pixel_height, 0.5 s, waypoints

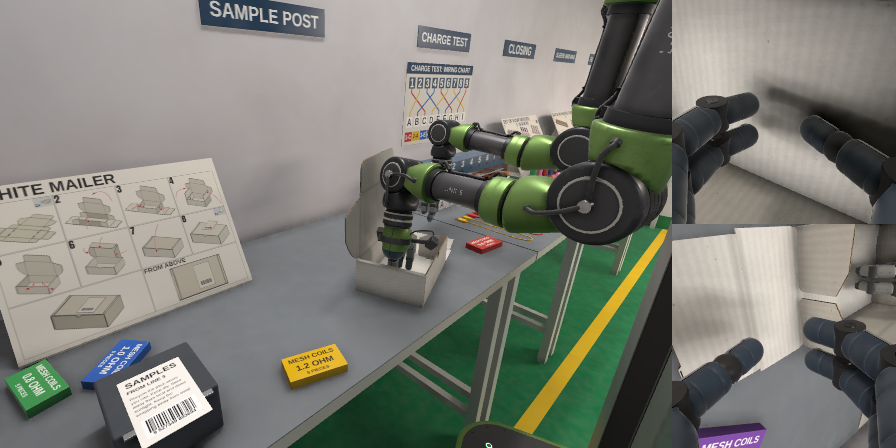R 267 344 964, -31 71 -63, -33 -70 -63, 26, tips 0 -22 145, 12 21 146, -12 21 147. L 151 409 737, 19 91 38, -42 42 -81, 26, tips 0 19 142, 12 -24 146, -12 -24 146. Base. Camera 432, 0 37 93, 100 0 0

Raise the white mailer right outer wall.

R431219050501500499500t500500500i500500500m500500500 L400274015500500499512t500513505i500500500m500500499
